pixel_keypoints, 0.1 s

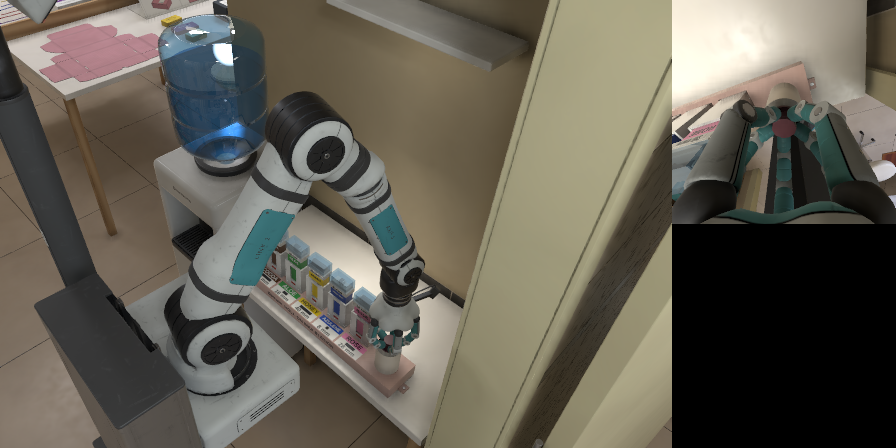R 121 259 1281, -3 73 68, -47 59 -66, 24, tips 0 -20 146, 19 -6 146, 11 16 147, -11 16 146, -19 -6 146. Base. Camera 1185, 3 -74 -68

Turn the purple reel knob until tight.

R558619499558665495548677504t500499500i501500500m500501500r499500500l500499500 B500500500
